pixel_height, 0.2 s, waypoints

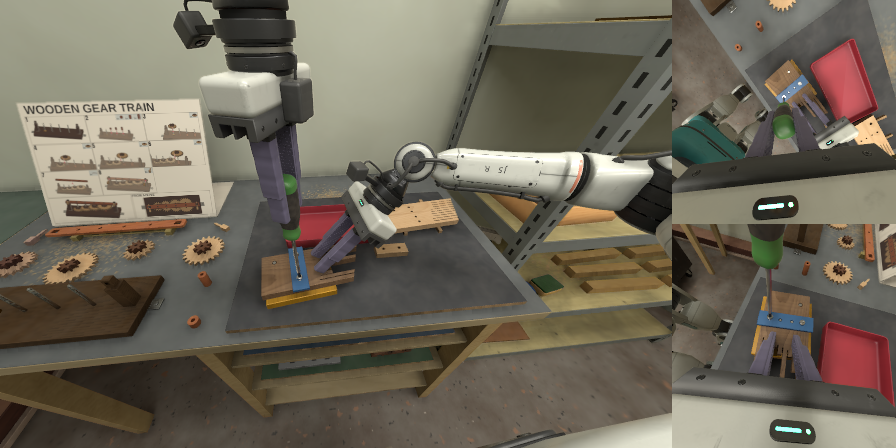R -33 362 308, -63 76 -15, -24 0 97, 30. L -72 194 265, 0 100 0, 30 0 95, 31. Base. Camera 424, 0 65 76, 100 0 0

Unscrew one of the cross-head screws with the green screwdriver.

R319261052500500499499 L286206227500541500469
